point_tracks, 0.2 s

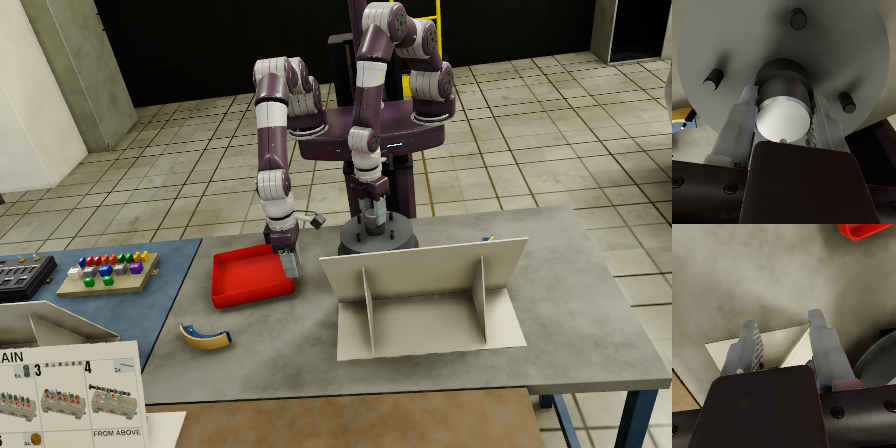R -103 101 1259, 14 83 54, 7 -55 83, 40. L 100 -21 1396, 14 82 55, -66 -33 67, 42. Base. Camera 1773, -15 -82 -55
0: (281.9, 223.6, 1.194)
1: (290.1, 273.1, 1.234)
2: (293.6, 257.4, 1.284)
10: (367.8, 175.7, 1.330)
11: (364.7, 211.4, 1.417)
12: (381.2, 218.9, 1.375)
base: (0.000, 0.000, 0.000)

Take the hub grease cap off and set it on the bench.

0: (284.6, 221.5, 1.197)
1: (292.7, 270.9, 1.237)
2: (296.1, 255.4, 1.287)
10: (367.5, 172.6, 1.325)
11: (365.6, 209.2, 1.408)
12: (379.6, 215.5, 1.373)
